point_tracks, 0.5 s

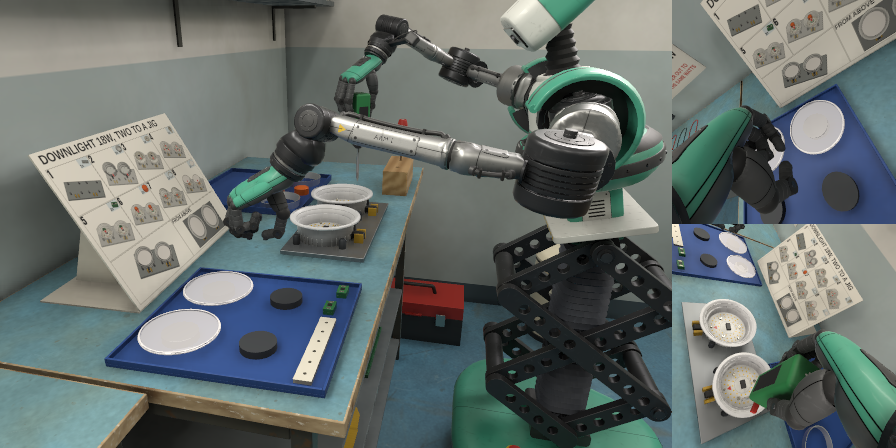R 58 -269 1229, 1 94 35, -84 20 -50, 35, tips 15 22 124, 20 72 125, 4 72 126, -13 69 122, -28 68 109. L -128 29 821, 0 93 36, 100 2 -5, 5, tips 17 -33 106, 18 -61 108, 7 -44 74, -10 -40 66, -21 -39 60. Base. Camera 1229, 0 -93 -36
0: (359.0, 60.4, 1.187)
1: (368.0, 111.2, 1.243)
2: (349.3, 113.3, 1.215)
3: (0.015, 0.022, 0.124)
4: (0.020, 0.072, 0.125)
5: (0.004, 0.072, 0.126)
6: (-0.013, 0.069, 0.122)
7: (-0.028, 0.068, 0.109)
10: (252.0, 169.3, 0.779)
11: (264.0, 241.3, 0.821)
12: (248.9, 241.0, 0.822)
13: (0.017, -0.033, 0.106)
14: (0.018, -0.061, 0.108)
15: (0.007, -0.044, 0.074)
16: (-0.010, -0.040, 0.066)
17: (-0.021, -0.039, 0.060)
base: (0.000, 0.000, 0.000)

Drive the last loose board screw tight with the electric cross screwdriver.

0: (343.6, 77.6, 1.147)
1: (350.9, 129.8, 1.198)
2: (335.7, 131.2, 1.181)
3: (0.017, 0.067, 0.104)
4: (0.020, 0.045, 0.116)
5: (0.005, 0.057, 0.120)
6: (-0.012, 0.063, 0.120)
10: (252.0, 169.4, 0.778)
11: (264.3, 241.4, 0.821)
12: (248.8, 241.1, 0.822)
13: (0.017, -0.032, 0.106)
17: (-0.022, -0.039, 0.060)
